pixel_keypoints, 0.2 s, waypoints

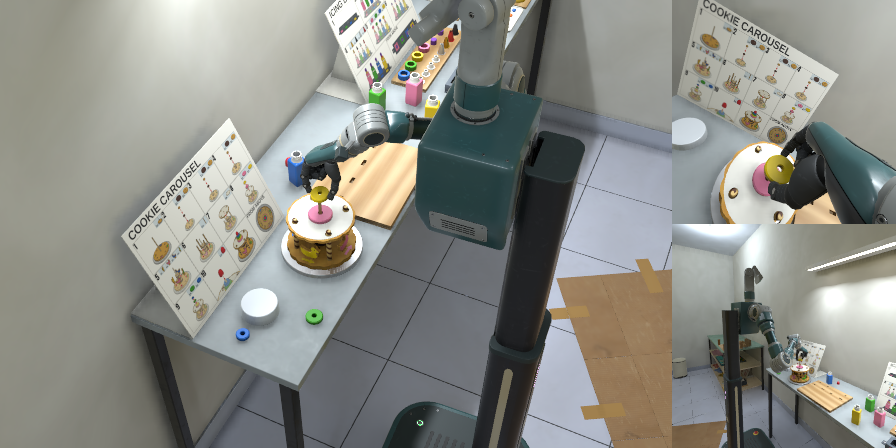R -38 -75 1945, -6 81 58, -90 -30 33, 25, tips 15 18 124, 15 72 126, 7 44 68, -10 42 60, -21 40 54. Base. Camera 1530, -2 -70 -72

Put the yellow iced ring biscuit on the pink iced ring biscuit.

R485384501488455502477449500t500504500i500495499m500500500r500500500l500500499
